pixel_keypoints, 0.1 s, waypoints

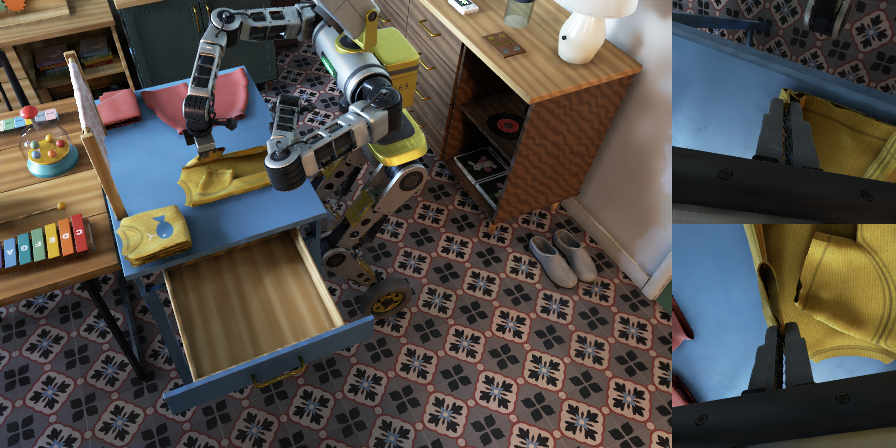R -375 -204 1598, -12 41 90, 37 86 -34, 5. L -162 -253 1712, -16 32 93, 36 90 -25, 4. Base. Camera 1949, 0 -65 -76

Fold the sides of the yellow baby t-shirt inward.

R369378491371403493375417492 L452358495450386498446372497 B500500500
